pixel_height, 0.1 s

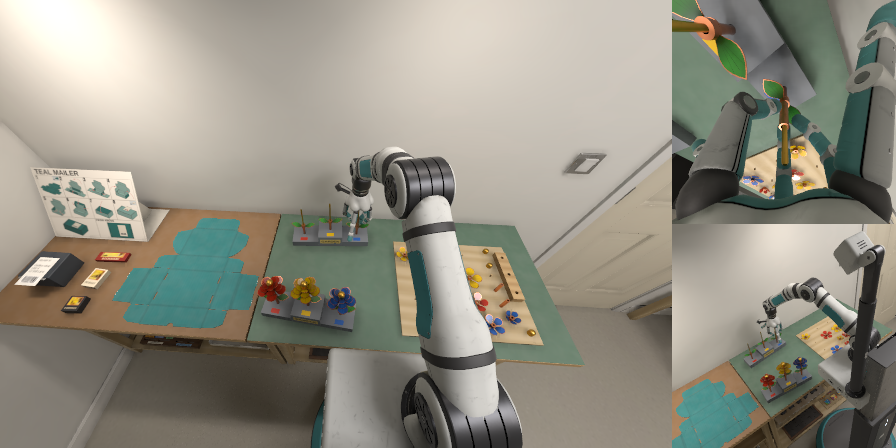R 88 765 670, 0 100 0, 100 0 -1, 21, tips 0 -19 146, 109 -35 132, 11 15 146, -11 15 146, -110 -36 132. Base. Camera 894, 0 76 64, 100 0 0

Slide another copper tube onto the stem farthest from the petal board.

R357213162500500500502t500499500i502499498m501501500r499501500l497499497
